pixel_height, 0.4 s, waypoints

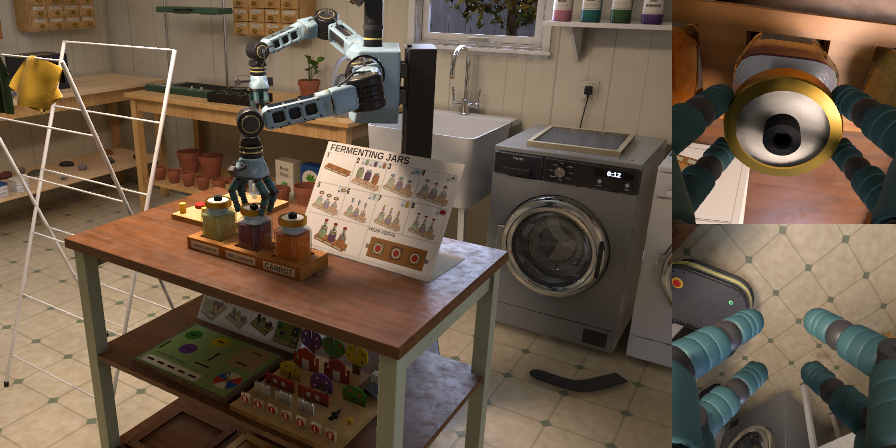R -284 448 2494, 0 100 0, -33 0 95, 22, tips 19 -19 131, 19 19 131, -19 19 131, -19 -19 131. L -209 538 1623, 0 100 0, -88 0 47, 54, tips 19 34 131, 19 -36 131, -19 -38 131, -19 37 131. Base. Camera 678, 0 34 94, 100 -1 0

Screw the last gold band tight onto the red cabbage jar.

R259110231500500500501t500499500i500500500m500500500r500500500 L252206138501609501485t500492499i500513498m500515498r500487498
